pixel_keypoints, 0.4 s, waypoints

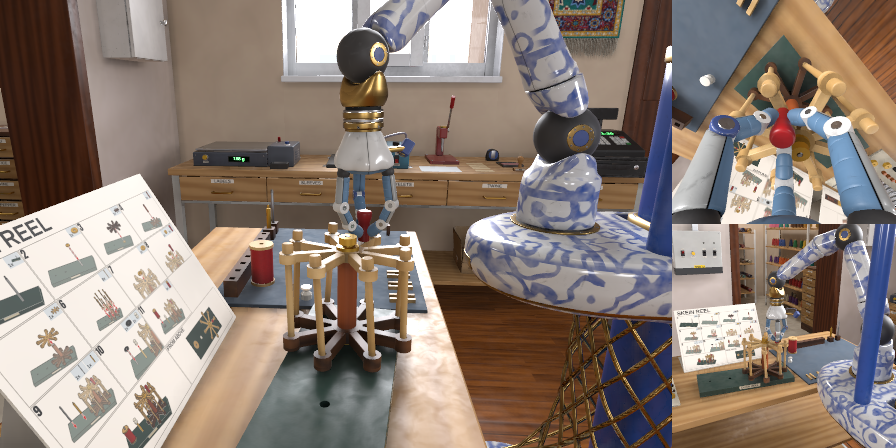R 44 4 728, 2 96 28, 11 28 -95, 10, tips 0 -15 146, 11 6 146, -10 6 146. Base. Camera 405, 0 -96 -28

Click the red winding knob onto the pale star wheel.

R526401504525510507528520501t500522487i475484481m523484482 B500500500
